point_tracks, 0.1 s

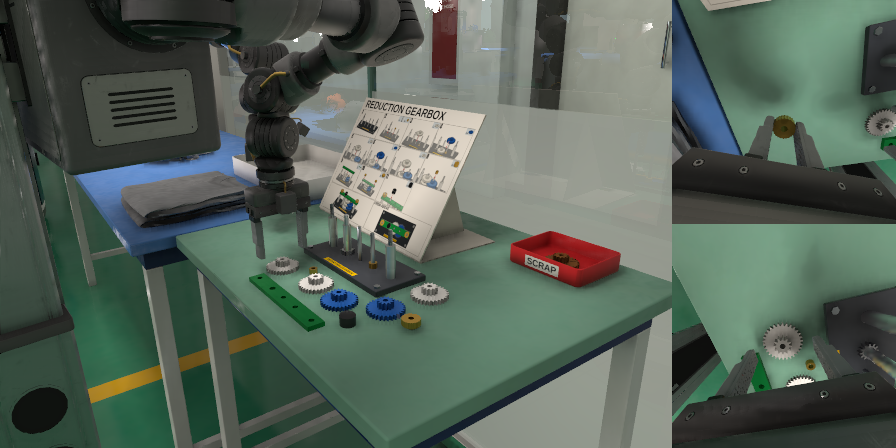R -102 42 1016, 4 94 34, 85 -21 49, 77. L -146 -69 1191, 5 94 33, 14 32 -94, 28. Base. Camera 1220, -5 -94 -33
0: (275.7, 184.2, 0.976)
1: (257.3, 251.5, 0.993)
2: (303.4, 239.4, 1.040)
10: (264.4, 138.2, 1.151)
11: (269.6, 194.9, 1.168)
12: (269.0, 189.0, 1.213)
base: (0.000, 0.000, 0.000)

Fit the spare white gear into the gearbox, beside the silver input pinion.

0: (276.2, 198.2, 0.982)
1: (257.9, 264.9, 0.999)
2: (303.7, 252.3, 1.046)
10: (264.2, 138.1, 1.151)
11: (269.3, 193.1, 1.181)
12: (269.1, 190.6, 1.200)
